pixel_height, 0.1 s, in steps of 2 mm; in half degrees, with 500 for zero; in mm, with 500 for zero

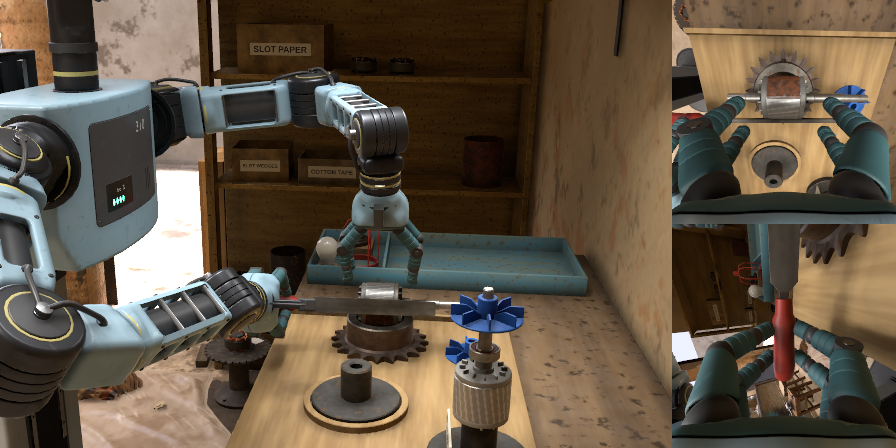R -94 450 1078, 19 38 91, -3 92 -38, 15, tips 18 -15 129, 19 16 130, -19 17 130, -19 -17 130. L 70 398 1087, 3 99 15, 99 -2 -11, 80, tips 19 48 131, 19 -48 131, -19 -48 131, -19 48 131. Camera 1346, 0 29 96, 100 0 0

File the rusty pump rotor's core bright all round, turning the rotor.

R265300448504495501485t500532481i500453459m500452458r500548458 L379270474511500499499t500500500i500500500m500500500r500500500
